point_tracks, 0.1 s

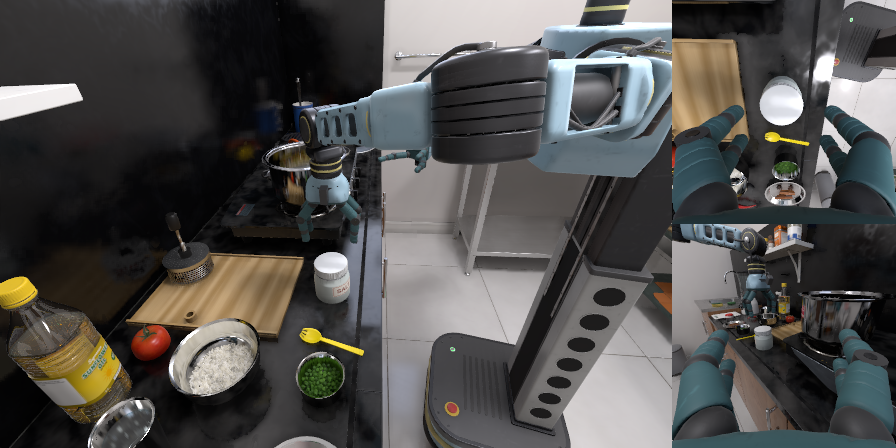R 185 -192 897, -73 40 -56, -68 -36 63, 112, tips 19 -66 131, 19 66 131, -19 66 131, -19 -66 131. L -11 17 651, 5 84 54, 99 3 -14, 83, tips 19 50 131, 19 -50 131, -19 -50 131, -19 50 131. Base. Camera 535, -5 -84 -54
0: (422.1, 146.3, 0.964)
1: (418.0, 162.4, 0.855)
2: (381.0, 152.2, 0.939)
3: (0.019, -0.066, 0.131)
4: (0.019, 0.066, 0.131)
5: (-0.019, 0.066, 0.131)
6: (-0.019, -0.066, 0.131)
10: (325.9, 178.7, 0.587)
11: (353.9, 231.6, 0.644)
12: (305.8, 230.0, 0.658)
13: (0.019, 0.050, 0.131)
14: (0.019, -0.050, 0.131)
15: (-0.019, -0.050, 0.131)
16: (-0.019, 0.050, 0.131)
base: (0.000, 0.000, 0.000)

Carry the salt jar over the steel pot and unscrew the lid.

0: (421.4, 146.2, 0.963)
1: (417.2, 162.4, 0.855)
2: (380.3, 152.2, 0.938)
3: (0.019, -0.063, 0.131)
4: (0.019, 0.063, 0.131)
5: (-0.019, 0.063, 0.131)
6: (-0.019, -0.063, 0.131)
10: (325.9, 180.1, 0.588)
11: (354.1, 233.3, 0.644)
12: (305.8, 230.6, 0.662)
13: (0.019, 0.051, 0.131)
14: (0.019, -0.051, 0.131)
15: (-0.019, -0.052, 0.131)
16: (-0.019, 0.051, 0.131)
